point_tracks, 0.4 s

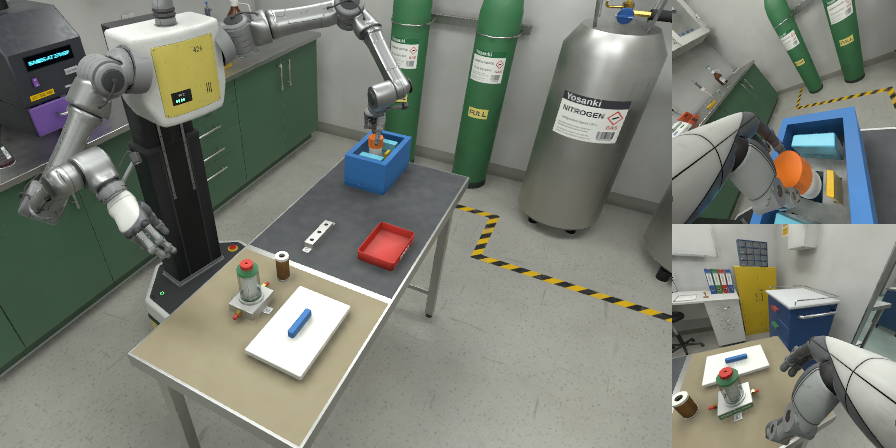R -405 37 1123, 49 57 66, 35 56 -75, 74, tips 11 6 134, 25 96 136, 7 97 135, -11 44 71. L 146 -320 1728, 0 80 60, 14 59 -79, 31, tips 13 -16 133, 18 -79 135, 7 -48 68, -11 -46 60. Base. Camera 937, 0 -80 -60
0: (126.5, 209.0, 1.044)
1: (164.3, 227.4, 1.158)
2: (167.4, 250.6, 1.087)
3: (0.011, 0.006, 0.134)
4: (0.025, 0.096, 0.136)
5: (0.007, 0.097, 0.135)
6: (-0.011, 0.044, 0.071)
10: (376.4, 105.3, 1.656)
11: (376.1, 139.4, 1.708)
12: (373.2, 133.2, 1.749)
13: (0.013, -0.016, 0.133)
14: (0.018, -0.079, 0.135)
15: (0.007, -0.048, 0.068)
16: (-0.011, -0.046, 0.060)
base: (0.000, 0.000, 0.000)

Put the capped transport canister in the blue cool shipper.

0: (126.4, 209.0, 1.044)
1: (164.2, 227.3, 1.158)
2: (167.3, 250.5, 1.087)
3: (0.012, 0.006, 0.134)
10: (376.6, 106.5, 1.659)
11: (375.4, 139.5, 1.717)
12: (373.4, 135.2, 1.745)
13: (0.014, -0.049, 0.125)
14: (0.021, -0.045, 0.124)
